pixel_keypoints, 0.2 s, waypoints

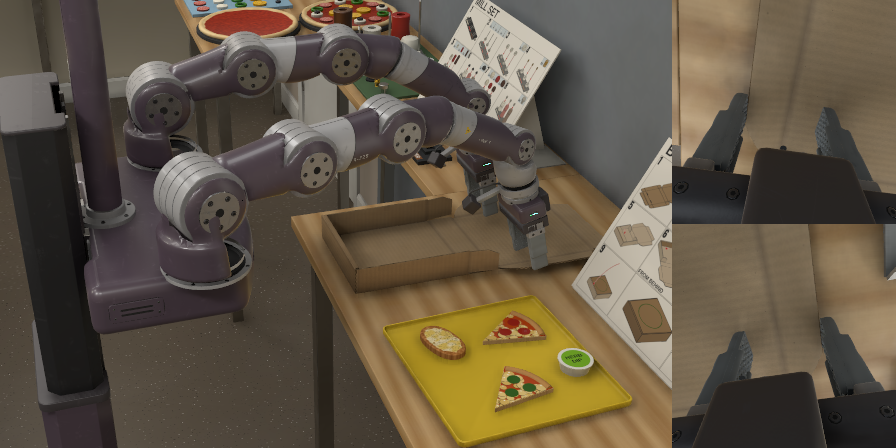R 348 50 1813, 24 82 52, 30 45 -84, 63. L 288 -47 1984, 19 82 54, 29 48 -83, 63. Base. Camera 1896, -1 -87 -49

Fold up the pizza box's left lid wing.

R687471493684533495704567499 L634386511650478508634455506 B500500500
